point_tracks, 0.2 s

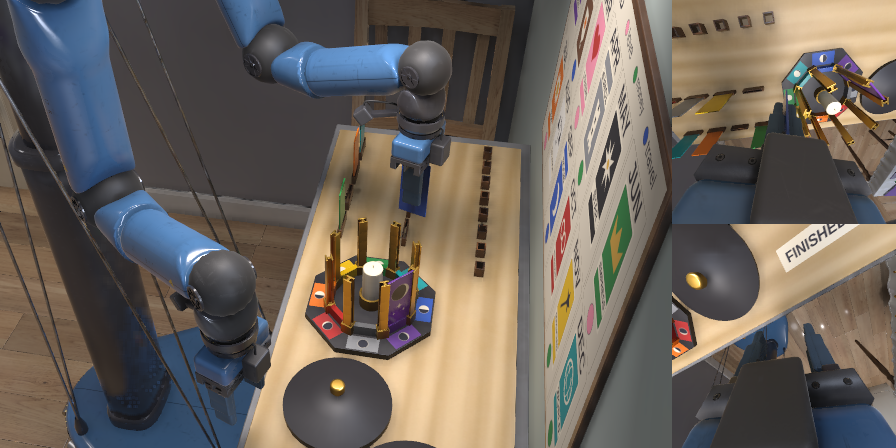R -127 228 1027, 0 72 69, -50 60 -62, 54. L 123 -47 1225, 0 76 65, -47 57 -67, 6. Base. Camera 989, 0 -72 -69
0: (230.3, 338.7, 0.945)
1: (255.0, 374.6, 1.051)
2: (222.7, 415.9, 1.004)
10: (418.5, 129.3, 1.147)
11: (409.6, 197.6, 1.216)
12: (416.2, 188.8, 1.233)
base: (0.000, 0.000, 0.000)

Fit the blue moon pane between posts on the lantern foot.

0: (230.2, 338.6, 0.945)
1: (254.9, 374.6, 1.051)
2: (222.6, 415.8, 1.004)
10: (419.6, 132.5, 1.132)
11: (409.5, 199.9, 1.203)
12: (417.9, 194.4, 1.214)
